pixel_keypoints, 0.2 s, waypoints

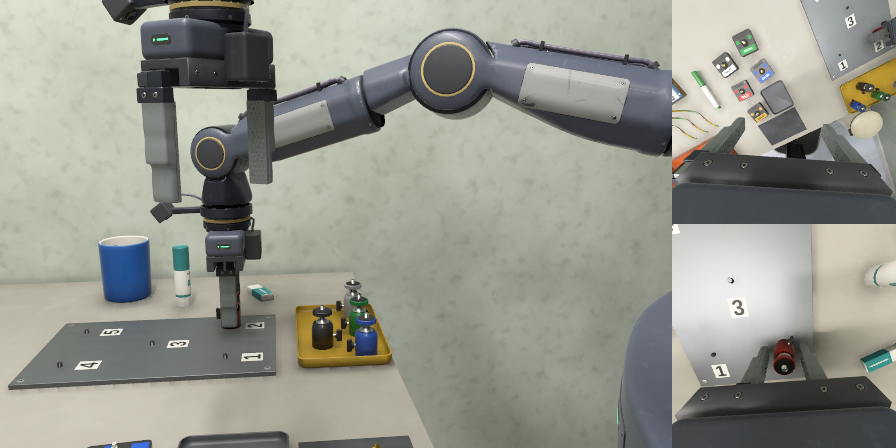R -146 122 864, 1 98 20, -8 -20 98, 43. L -98 -39 515, 1 98 19, 48 -17 86, 110. Camera 313, -1 -98 -19

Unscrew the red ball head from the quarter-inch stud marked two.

R391504501394632524396625478 L375206500427418500327444500
